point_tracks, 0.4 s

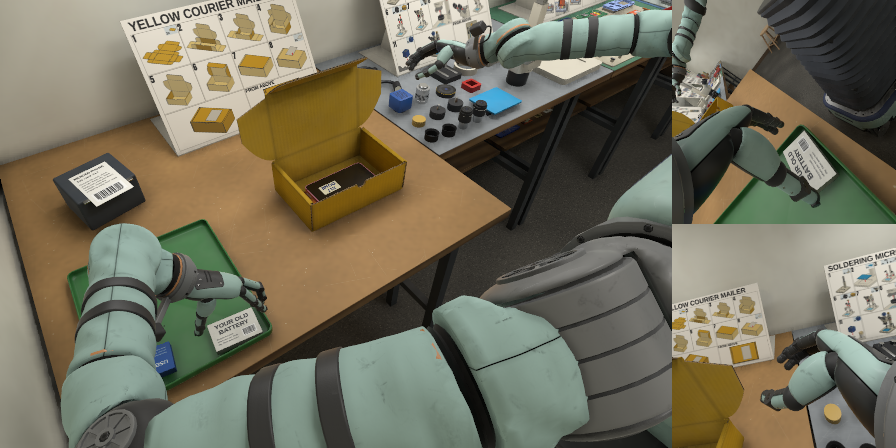R 173 -335 964, -83 50 26, -21 -70 68, 40, tips 12 13 104, 18 65 106, 3 66 105. L -161 143 684, 0 69 72, -89 33 -32, 81, tips 13 11 103, 18 -89 104, 3 -90 105. Base. Camera 647, 0 -69 -72
0: (465.1, 34.4, 0.933)
1: (419.6, 74.5, 0.944)
2: (410.5, 61.6, 0.985)
3: (0.012, 0.013, 0.104)
4: (0.018, 0.065, 0.106)
5: (0.003, 0.066, 0.105)
10: (214.8, 267.8, 0.598)
11: (197.8, 329.8, 0.668)
12: (261.0, 303.7, 0.700)
13: (0.013, 0.011, 0.103)
14: (0.018, -0.089, 0.104)
15: (0.003, -0.090, 0.105)
base: (0.000, 0.000, 0.000)

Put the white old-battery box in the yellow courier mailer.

0: (465.1, 34.4, 0.933)
1: (419.5, 74.5, 0.944)
2: (410.5, 61.7, 0.985)
3: (0.013, 0.013, 0.104)
5: (0.003, 0.065, 0.105)
10: (215.4, 282.1, 0.617)
11: (198.9, 341.0, 0.687)
12: (260.4, 315.1, 0.719)
14: (0.018, -0.090, 0.104)
